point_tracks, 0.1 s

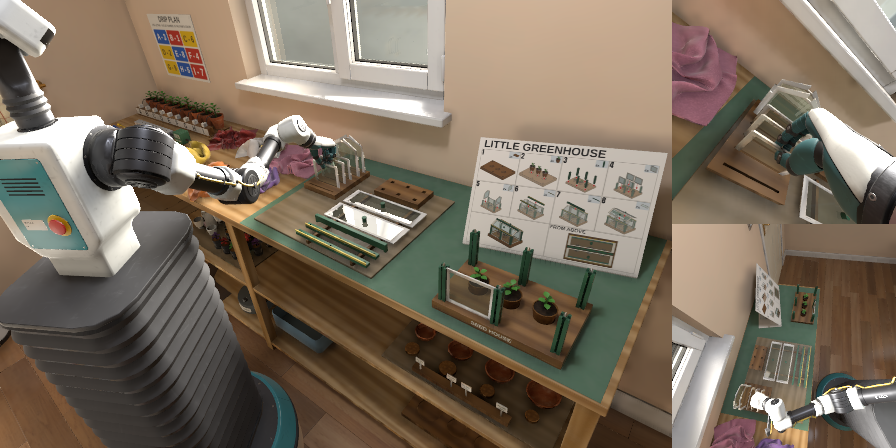R -40 -212 1499, 19 76 62, 65 -57 50, 0, tips 15 40 124, 23 53 126, 7 53 125, -10 40 59, -21 40 54. Base. Camera 1555, -13 -81 -58
0: (316.4, 133.1, 1.425)
1: (321.8, 164.7, 1.494)
2: (325.6, 161.9, 1.504)
3: (0.015, 0.040, 0.124)
4: (0.023, 0.053, 0.126)
5: (0.007, 0.053, 0.125)
6: (-0.010, 0.040, 0.059)
7: (-0.021, 0.040, 0.054)
base: (0.000, 0.000, 0.000)

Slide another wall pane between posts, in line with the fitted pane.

0: (315.9, 129.2, 1.417)
1: (321.4, 161.1, 1.486)
2: (325.2, 158.3, 1.496)
3: (0.017, 0.053, 0.119)
4: (0.022, 0.047, 0.122)
5: (0.006, 0.047, 0.122)
6: (-0.010, 0.041, 0.058)
7: (-0.021, 0.041, 0.052)
